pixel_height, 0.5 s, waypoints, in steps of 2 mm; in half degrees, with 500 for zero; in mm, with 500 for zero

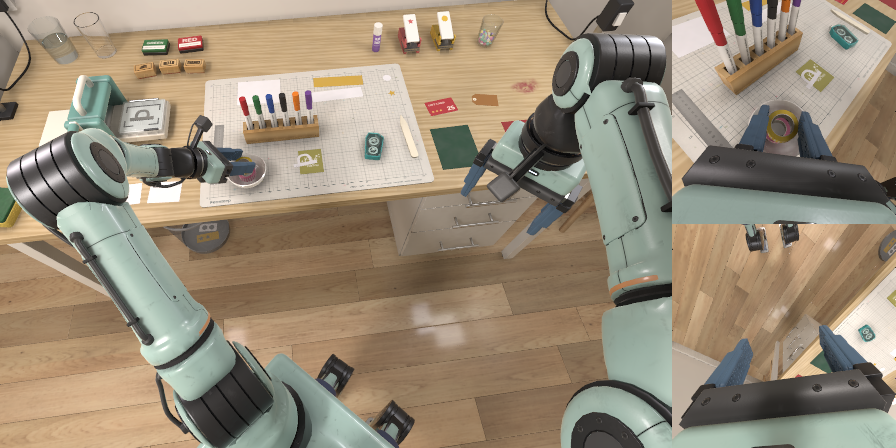R 239 451 267, 0 100 0, -79 0 61, 94. L -226 714 543, 57 64 52, 67 0 -74, 42. Camera 1528, 0 89 46, 100 0 0

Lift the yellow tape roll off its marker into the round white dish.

R502203539 L244165396500500500497
